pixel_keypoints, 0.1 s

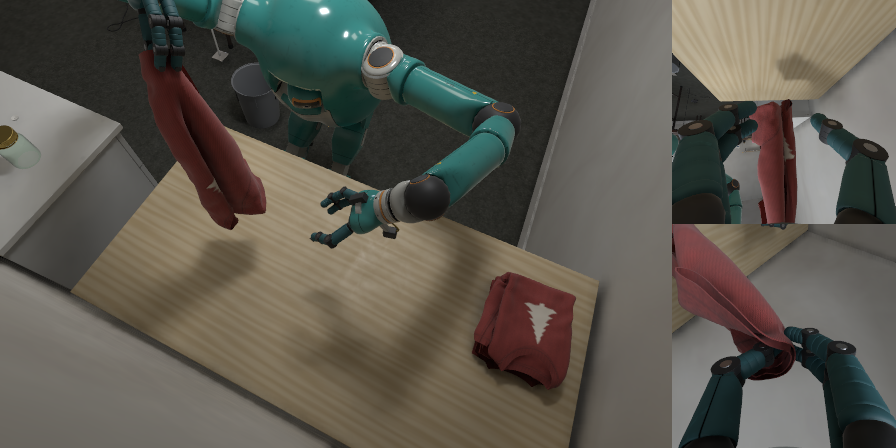R -248 -236 562, 22 97 10, 61 -6 -79, 0, tips 0 -7 143, 12 8 146, -12 8 146. L -24 -6 776, -73 15 67, -32 78 -53, 59, tips 0 39 145, 12 -38 146, -12 -38 146. Base. Camera 950, 1 -44 -90

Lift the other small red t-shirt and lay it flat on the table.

R308138501326264500330256500t500509496i500493497m500493497 L531478499477513497490470493t500496500i500503500m500503500
